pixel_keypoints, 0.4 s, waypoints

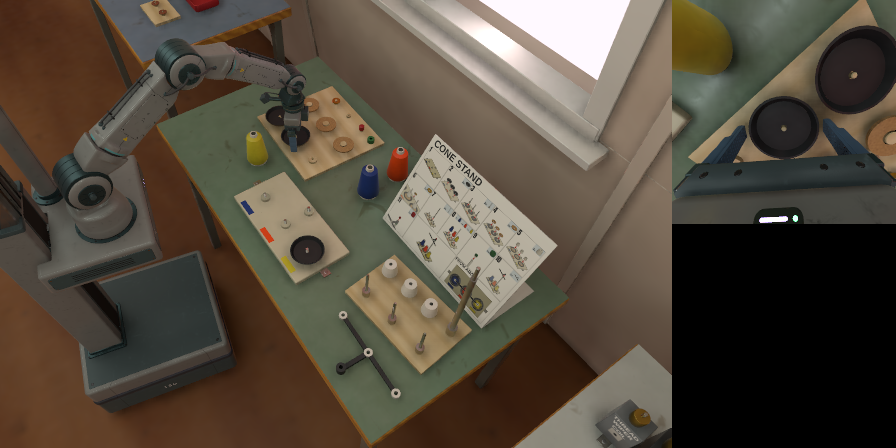R -130 -290 1676, 0 57 82, 7 -82 57, 110. Base. Camera 1236, 0 -58 -82

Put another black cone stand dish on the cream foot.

R457324500458382507460351494 B500500500
